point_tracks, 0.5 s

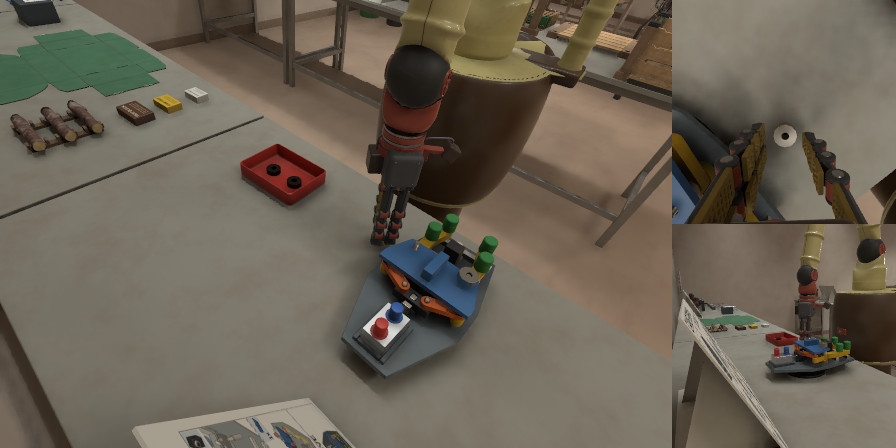R 85 2 658, -8 71 70, -8 -70 71, 41. Base. Camera 504, 8 -71 -70
0: (393.3, 171.5, 0.574)
1: (383.6, 235.9, 0.636)
2: (378.0, 212.7, 0.679)
base: (0.000, 0.000, 0.000)

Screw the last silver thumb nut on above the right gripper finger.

0: (390.7, 182.9, 0.591)
1: (381.5, 244.5, 0.654)
2: (376.2, 221.3, 0.697)
